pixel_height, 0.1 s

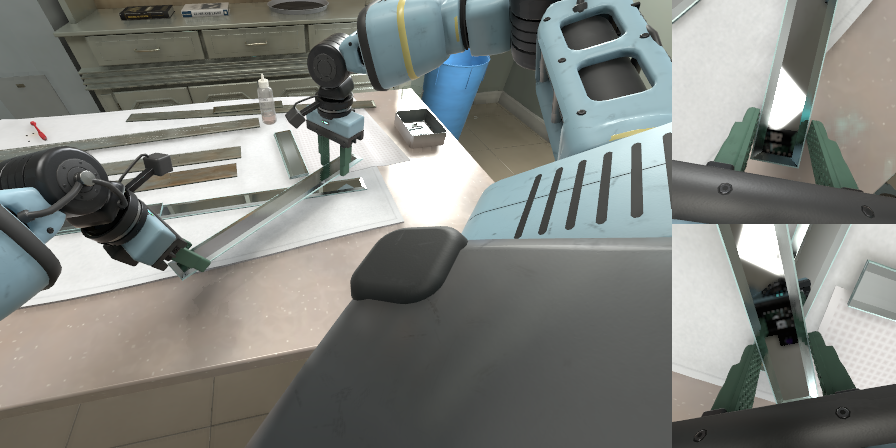R -3 391 559, 0 100 1, -74 0 67, 46. L -231 390 310, 27 91 30, 75 0 -66, 46. Camera 458, 0 72 70, 100 0 0

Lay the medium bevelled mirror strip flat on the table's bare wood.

R334164071500502501490 L185254073500502500490
